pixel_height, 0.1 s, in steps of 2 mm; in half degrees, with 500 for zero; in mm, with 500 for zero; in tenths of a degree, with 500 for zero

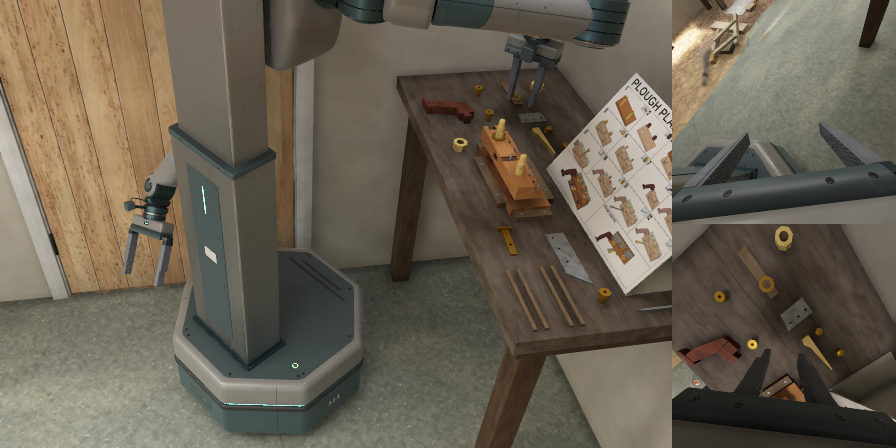R 510 946 1536, -1 100 -1, 81 0 -58, 49. L -498 1454 1354, -18 77 -61, -79 26 56, 128. Base. Camera 1845, 2 67 74, 100 -3 0

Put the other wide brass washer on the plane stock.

R520088444501500499500 L142275196 B500500500
